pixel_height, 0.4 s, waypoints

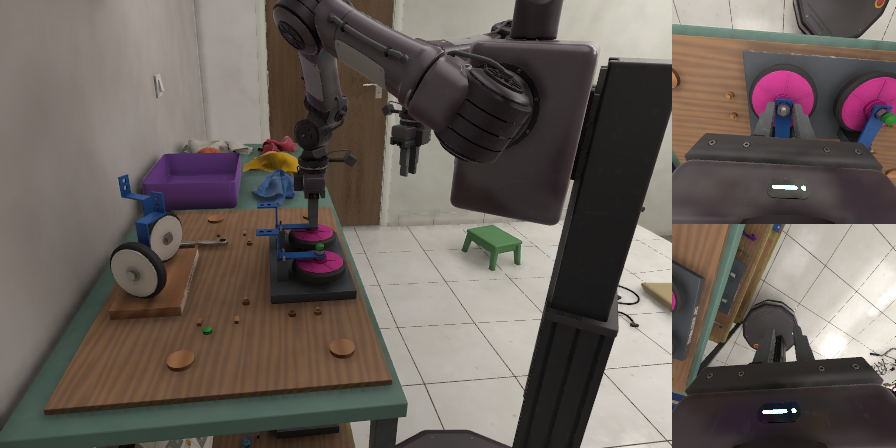R 198 347 1158, 0 100 0, 71 0 70, 26. L -46 429 1009, 0 100 0, 12 0 -99, 26. Base. Camera 531, 1 40 92, 100 -2 0

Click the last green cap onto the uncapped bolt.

R407169184 L310204142500496500500 B500500500
